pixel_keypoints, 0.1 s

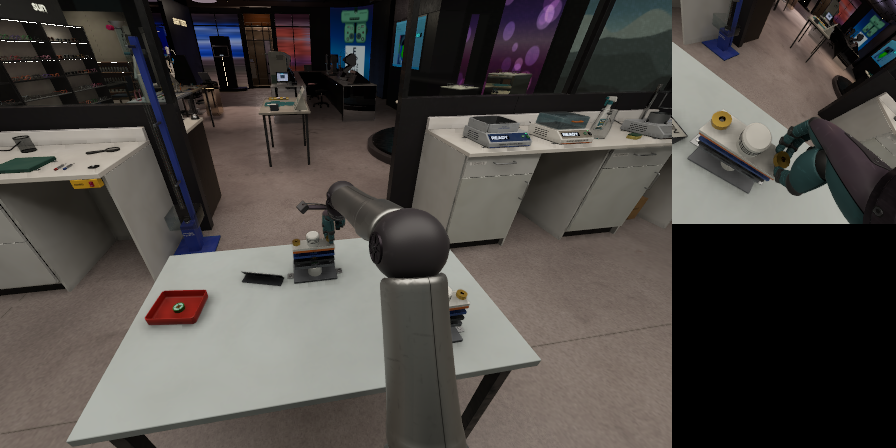R -20 46 882, 0 85 53, -18 -52 83, 17, tips 13 32 123, 24 64 125, 5 64 124, -10 40 62, -21 39 56. Base. Camera 672, 0 -84 -54

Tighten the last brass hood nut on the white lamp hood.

R492471498491522507494516492t505522492i498490497m500489496r500500497l501500498 B500500500
